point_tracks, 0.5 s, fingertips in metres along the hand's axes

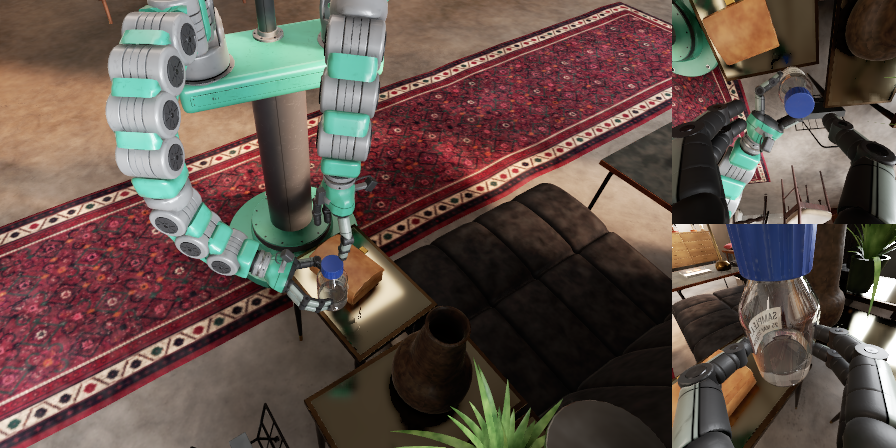R -16 147 1048, 93 36 10, -21 74 -64, 61, tips 0 -41 145, 12 37 146, -12 38 146. L -7 23 950, -9 70 70, 40 67 -62, 86, tips 0 53 146, 12 -51 147, -12 -51 147. Camera 1511, 0 -66 -75
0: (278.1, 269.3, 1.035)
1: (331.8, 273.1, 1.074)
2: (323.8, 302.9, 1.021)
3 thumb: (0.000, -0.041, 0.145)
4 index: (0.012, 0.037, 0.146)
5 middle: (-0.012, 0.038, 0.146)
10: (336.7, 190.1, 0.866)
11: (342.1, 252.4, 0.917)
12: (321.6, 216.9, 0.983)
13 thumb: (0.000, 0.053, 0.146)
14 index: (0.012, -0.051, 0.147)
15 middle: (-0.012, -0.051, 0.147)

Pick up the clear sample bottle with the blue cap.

0: (274.8, 263.7, 1.044)
1: (327.4, 268.8, 1.080)
2: (321.8, 292.7, 1.037)
3 thumb: (0.000, -0.011, 0.138)
4 index: (0.012, 0.014, 0.141)
5 middle: (-0.012, 0.014, 0.141)
10: (325.4, 203.7, 0.865)
11: (333.5, 263.8, 0.922)
12: (319.7, 225.2, 0.989)
13 thumb: (0.000, 0.053, 0.145)
